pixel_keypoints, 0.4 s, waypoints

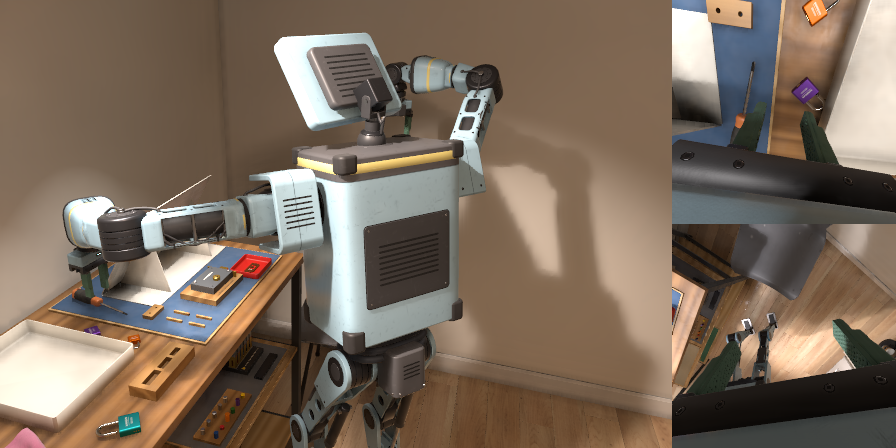R 192 -301 1863, -3 91 40, 87 -18 47, 110. L -630 169 1440, -4 91 41, -38 36 -85, 42. Base. Camera 1728, 3 -91 -40

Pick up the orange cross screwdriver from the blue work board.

R558315500539370500570365500 L256533500253601500271586500 B502543464
